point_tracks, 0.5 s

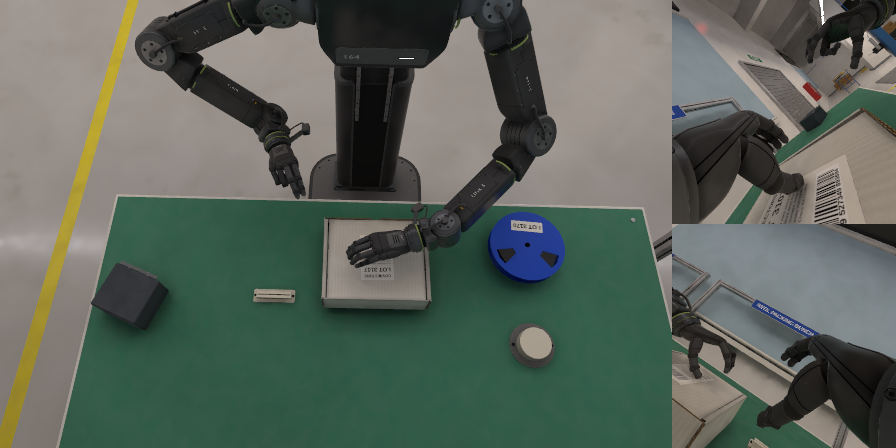R -84 -76 1161, 33 93 16, 7 15 -99, 70, tips 12 -2 105, 20 81 105, 5 80 106, -9 34 55, -18 33 50. L 56 69 1165, -64 45 62, 73 11 67, 44, tips 12 -13 104, 17 -69 106, 4 -70 105, -11 -70 102, -23 -68 93. Base. Camera 1194, -1 -41 -91
0: (280.4, 140.3, 1.142)
1: (298.8, 188.5, 1.206)
2: (298.6, 191.8, 1.117)
3: (0.012, -0.002, 0.105)
4: (0.020, 0.081, 0.105)
5: (0.005, 0.080, 0.106)
6: (-0.009, 0.034, 0.055)
7: (-0.018, 0.033, 0.050)
10: (396.3, 229.6, 1.090)
11: (368.7, 253.7, 1.186)
12: (349.3, 251.8, 1.143)
13: (0.012, -0.013, 0.104)
14: (0.017, -0.069, 0.106)
15: (0.004, -0.070, 0.105)
16: (-0.011, -0.070, 0.102)
17: (-0.023, -0.068, 0.093)
base: (0.000, 0.000, 0.000)

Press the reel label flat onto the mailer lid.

0: (280.3, 140.2, 1.142)
1: (298.6, 188.5, 1.206)
2: (298.5, 191.7, 1.117)
3: (0.013, -0.002, 0.105)
5: (0.005, 0.081, 0.105)
10: (394.8, 213.9, 1.106)
11: (368.1, 239.0, 1.203)
12: (348.0, 236.4, 1.157)
13: (0.012, -0.009, 0.104)
15: (0.004, -0.069, 0.105)
17: (-0.023, -0.072, 0.092)
